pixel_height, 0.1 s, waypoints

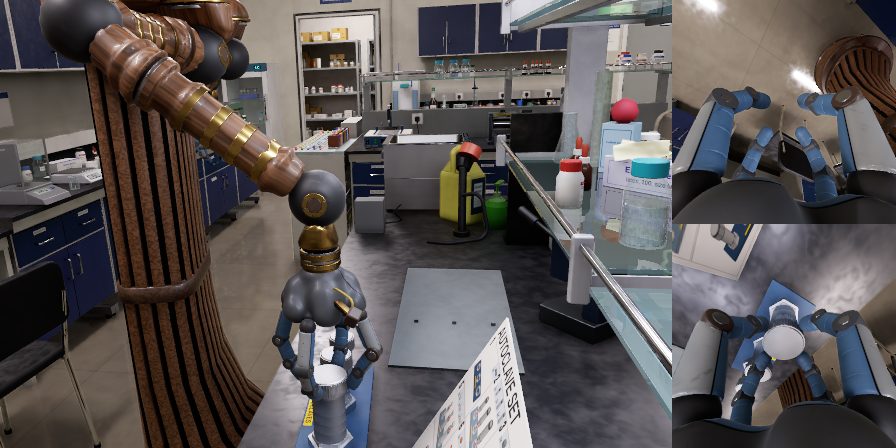R -35 464 773, 0 100 1, -93 0 37, 65, tips 0 -43 178, 43 0 178, 0 42 179, -42 0 179. L -484 322 2149, 0 100 0, 92 0 -38, 60, tips 0 40 179, 39 0 178, 0 -39 178, -39 0 178. Base. Camera 606, -1 27 96, 100 4 0

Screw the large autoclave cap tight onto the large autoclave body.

R326373143500518500493t500504500i496500500m500496500r505500500 L214156284500500500499t500500500i500500500m500500500r500500500 B500500500
